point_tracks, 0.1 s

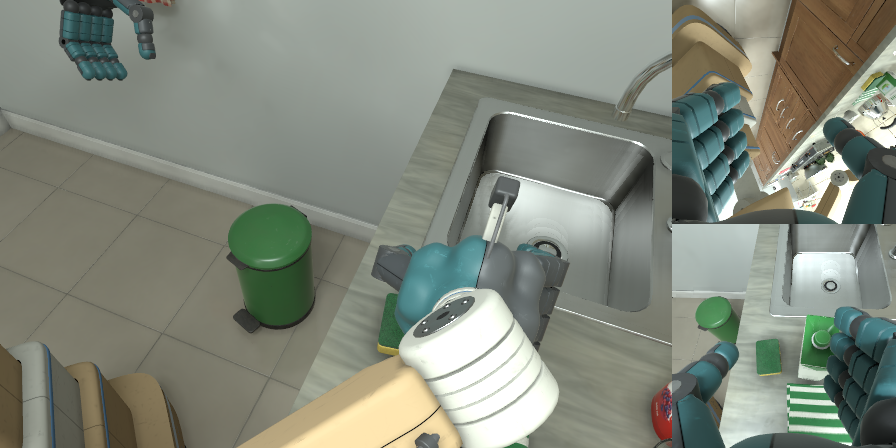R 138 58 572, 20 -11 97, 94 29 -16, 99, tips 0 -64 181, 43 61 184, 14 61 184, -14 61 184, -43 61 184. L -413 -324 1000, 30 94 15, 89 -23 -40, 86, tips 0 57 181, 43 -55 184, 14 -55 184, -14 -55 184, -43 -55 184. Camera 1550, 0 -65 -76
0: (464.3, 303.2, 0.455)
1: (407.5, 258.7, 0.582)
2: (513.1, 291.9, 0.563)
3: (0.000, -0.064, 0.181)
4: (0.043, 0.061, 0.184)
5: (0.014, 0.061, 0.184)
6: (-0.014, 0.061, 0.184)
7: (-0.043, 0.061, 0.184)
10: (99.1, -6.2, 0.983)
11: (142.3, 46.1, 0.979)
12: (102.6, 65.6, 1.022)
13: (0.000, 0.057, 0.181)
14: (0.043, -0.055, 0.184)
15: (0.014, -0.055, 0.184)
16: (-0.014, -0.055, 0.184)
17: (-0.043, -0.055, 0.184)

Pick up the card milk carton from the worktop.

0: (476.3, 323.7, 0.467)
1: (424.4, 282.6, 0.597)
2: (529.3, 321.5, 0.568)
3: (0.000, -0.065, 0.181)
4: (0.043, 0.062, 0.184)
5: (0.014, 0.062, 0.184)
6: (-0.014, 0.062, 0.184)
7: (-0.043, 0.062, 0.184)
10: (100.6, 6.6, 1.001)
11: (147.6, 52.7, 0.994)
12: (105.0, 76.8, 1.026)
13: (0.000, 0.059, 0.181)
14: (0.043, -0.057, 0.184)
15: (0.014, -0.057, 0.184)
16: (-0.014, -0.057, 0.184)
17: (-0.043, -0.057, 0.184)
